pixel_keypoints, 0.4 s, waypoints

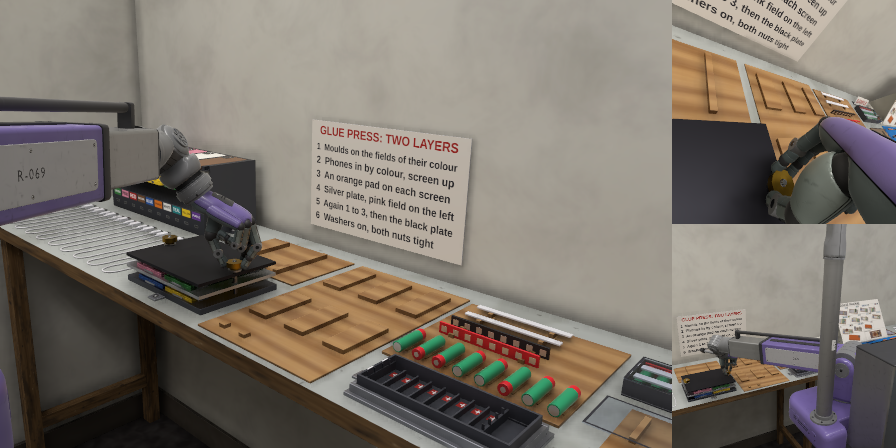R -184 65 1113, -2 96 27, 100 1 5, 19, tips 14 31 121, 24 63 123, 6 67 123, -8 28 65, -17 31 57. Base. Camera 1237, 2 -96 -27

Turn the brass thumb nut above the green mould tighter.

R397457499393552503405554494t506532484i497485496m500481492r500500499l501500501
